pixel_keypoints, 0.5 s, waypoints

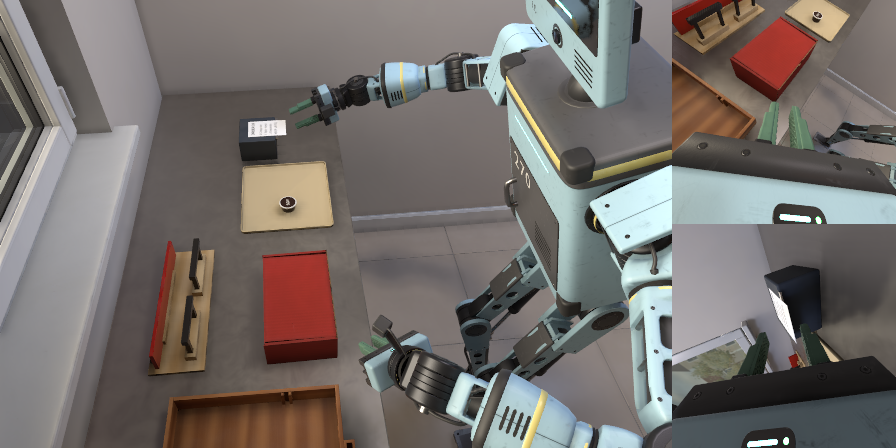R -121 -323 1593, -92 39 3, 30 65 70, 45. L 63 219 946, -38 -4 92, 86 -37 34, 16. Base. Camera 1841, 0 -68 -73

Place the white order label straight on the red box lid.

R485324504445335504453360504 L567708500 B500500500
